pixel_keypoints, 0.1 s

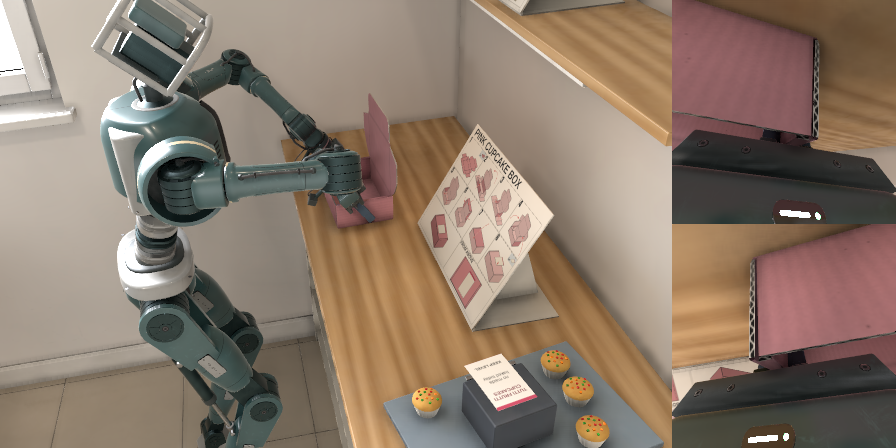R 86 -23 1771, 60 59 54, -22 -52 82, 10. L 36 -142 1955, 61 58 54, -22 -52 82, 9. Base. Camera 984, -7 -83 -55

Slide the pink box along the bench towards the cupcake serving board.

R510454487538500488536493485 L493394488517431486520436490 B500500500
